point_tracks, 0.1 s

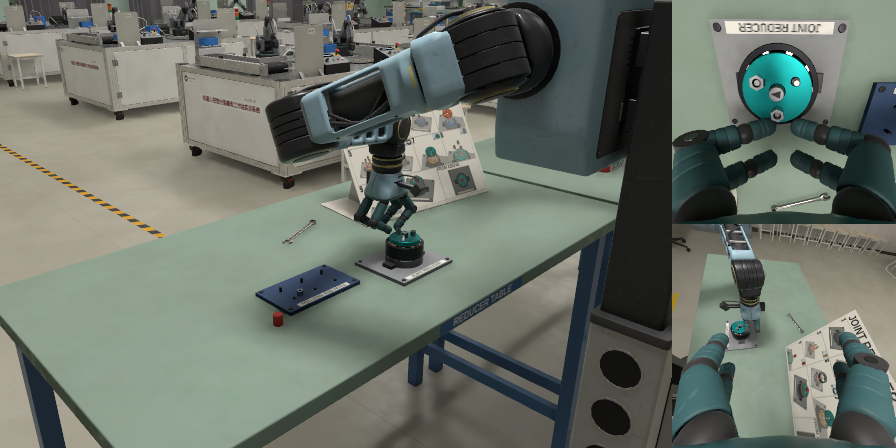R 263 -322 1288, -75 65 -8, -51 -50 70, 112, tips 19 -66 131, 19 66 131, -19 66 131, -19 -66 131. L 100 18 1220, 1 93 38, -72 26 -64, 11, tips 19 13 109, 19 -15 109, -19 -14 109, -19 14 109. Base. Camera 525, -1 -93 -37
0: (499.1, 36.9, 1.297)
1: (478.7, 82.8, 1.242)
2: (438.6, 62.5, 1.334)
3: (0.019, -0.066, 0.131)
4: (0.019, 0.066, 0.131)
5: (-0.019, 0.066, 0.131)
6: (-0.019, -0.066, 0.131)
10: (385.8, 175.4, 1.175)
11: (379.1, 234.2, 1.210)
12: (389.5, 230.0, 1.230)
13: (0.019, 0.013, 0.109)
14: (0.019, -0.015, 0.109)
15: (-0.019, -0.014, 0.109)
16: (-0.019, 0.014, 0.109)
base: (0.000, 0.000, 0.000)

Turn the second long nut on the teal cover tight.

0: (498.5, 36.8, 1.296)
1: (478.2, 82.8, 1.241)
2: (438.1, 62.5, 1.333)
10: (387.3, 177.2, 1.165)
11: (380.3, 236.5, 1.200)
12: (391.3, 232.0, 1.221)
13: (0.019, 0.014, 0.109)
